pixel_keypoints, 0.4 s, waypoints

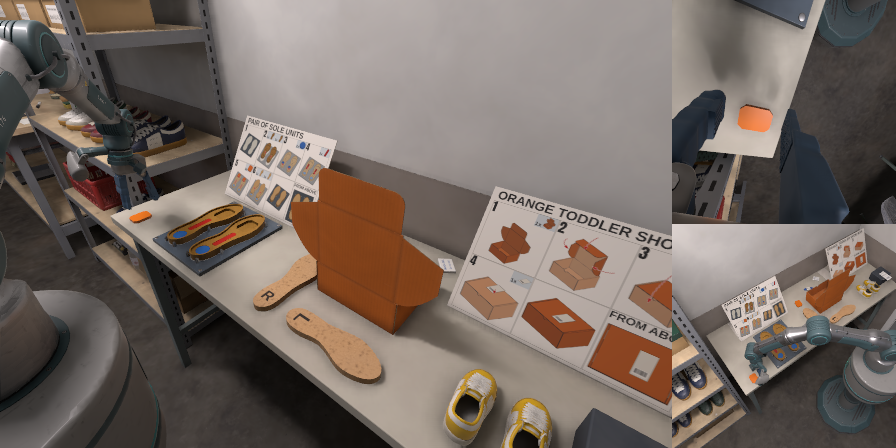R -640 -61 1058, -10 89 44, -63 29 -73, 68. Base. Camera 613, 1 -84 -54

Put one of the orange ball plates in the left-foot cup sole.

R283415521305464520275474522 B500500500
